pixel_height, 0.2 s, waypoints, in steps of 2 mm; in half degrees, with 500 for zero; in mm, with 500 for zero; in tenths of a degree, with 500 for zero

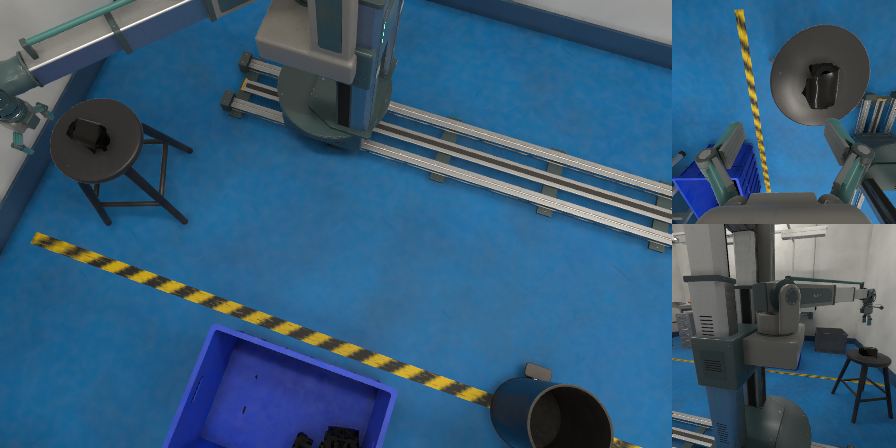R -798 1135 555, -10 100 1, 34 3 94, 96. Base. Camera 1807, -1 97 26, 100 1 0

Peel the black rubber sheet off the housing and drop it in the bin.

R040133333500496506500
